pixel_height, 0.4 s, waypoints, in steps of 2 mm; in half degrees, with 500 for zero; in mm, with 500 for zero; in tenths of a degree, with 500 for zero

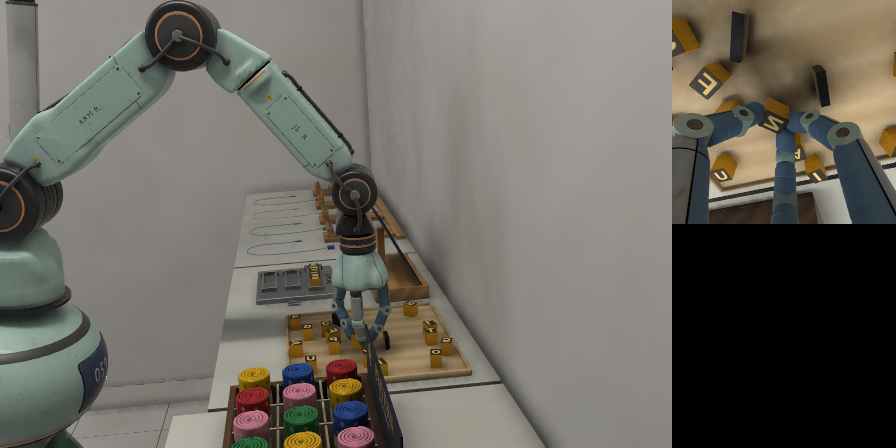R 15 487 1107, 0 100 0, 74 0 -68, 14, tips 0 -27 147, 8 6 147, -7 6 147. Base. Camera 1326, -2 25 97, 100 6 0

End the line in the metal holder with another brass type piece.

R354307434500488500486t500514494i497490496m501491497 B500500500
